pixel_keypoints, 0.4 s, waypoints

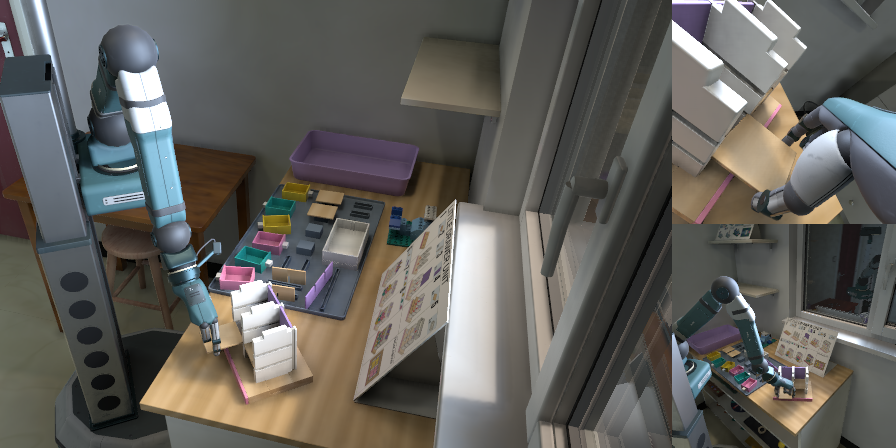R -266 242 1187, 3 80 60, 44 53 -73, 42, tips 15 8 125, 15 85 125, 6 45 63. Base. Camera 948, 5 -82 -56

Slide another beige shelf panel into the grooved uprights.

R367608501373657496380679506t500512499i501489499m500500500 B500500500
